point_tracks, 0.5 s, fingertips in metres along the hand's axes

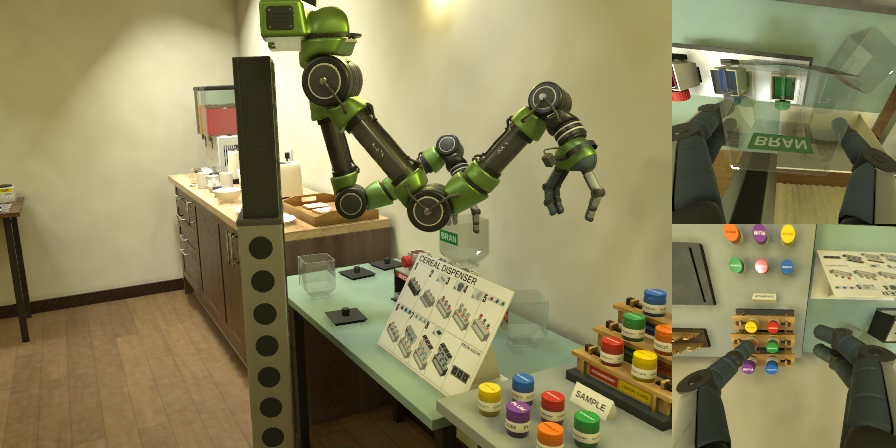R 498 -28 1297, 4 97 23, -51 -18 84, 65, tips 0 -41 145, 12 40 146, -12 40 146. L 387 0 1872, 4 97 22, 41 19 -89, 106, tips 0 63 146, 12 -60 147, -12 -60 147. Base. Camera 1494, -4 -98 -22
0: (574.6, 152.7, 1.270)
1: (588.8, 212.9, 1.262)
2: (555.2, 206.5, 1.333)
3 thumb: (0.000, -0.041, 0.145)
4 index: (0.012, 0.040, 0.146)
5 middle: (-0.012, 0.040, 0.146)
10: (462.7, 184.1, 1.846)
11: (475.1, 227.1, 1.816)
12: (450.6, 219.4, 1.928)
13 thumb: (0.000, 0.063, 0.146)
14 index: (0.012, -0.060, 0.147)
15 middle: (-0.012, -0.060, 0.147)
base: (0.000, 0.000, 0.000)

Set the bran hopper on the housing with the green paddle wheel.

0: (574.7, 152.7, 1.269)
1: (589.0, 213.0, 1.261)
2: (555.3, 206.5, 1.332)
4 index: (0.012, 0.041, 0.146)
5 middle: (-0.012, 0.041, 0.146)
10: (462.9, 186.1, 1.848)
11: (473.5, 228.7, 1.825)
12: (451.8, 221.6, 1.924)
13 thumb: (0.000, 0.045, 0.149)
14 index: (0.012, -0.041, 0.148)
15 middle: (-0.012, -0.040, 0.148)
